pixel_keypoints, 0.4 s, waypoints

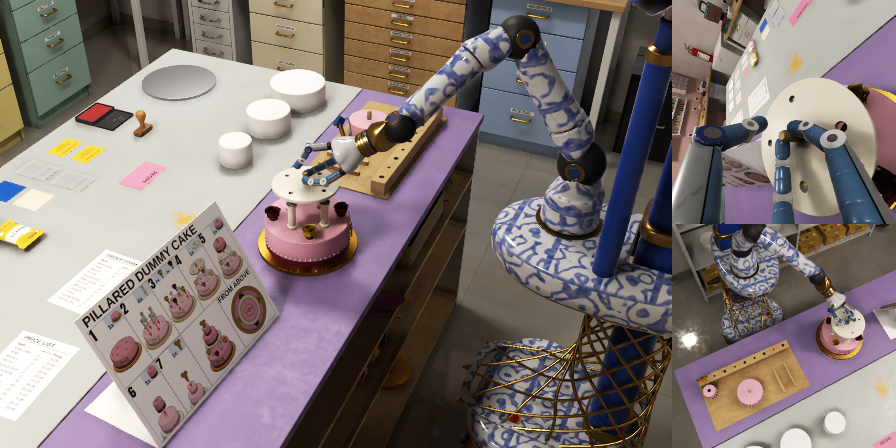R -69 -118 1866, -85 40 35, 53 69 50, 21, tips 0 -30 146, 13 5 147, -12 5 147. Base. Camera 1245, 0 -80 -60

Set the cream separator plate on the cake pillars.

R514403500468426506475438502t500500500i485498493m515498493 B500500500
